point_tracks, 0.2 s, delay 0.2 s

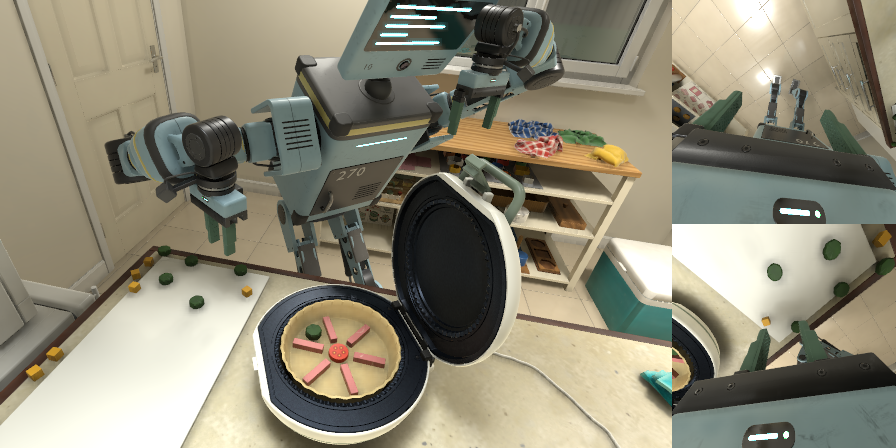R -222 35 723, -10 82 56, -74 -44 51, 42. L 314 -229 868, -7 83 55, -85 24 -48, 110. Base. Camera 571, 7 -83 -55
0: (215.8, 187.1, 0.655)
1: (230.1, 248.8, 0.707)
2: (211.6, 234.0, 0.738)
10: (484.7, 70.4, 0.802)
11: (450.2, 128.1, 0.837)
12: (487.8, 121.8, 0.899)
base: (0.000, 0.000, 0.000)

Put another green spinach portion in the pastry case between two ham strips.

0: (185.9, 173.2, 0.701)
1: (202.1, 232.4, 0.751)
2: (185.6, 219.8, 0.783)
10: (484.6, 70.5, 0.802)
11: (450.2, 128.2, 0.837)
12: (487.7, 121.9, 0.899)
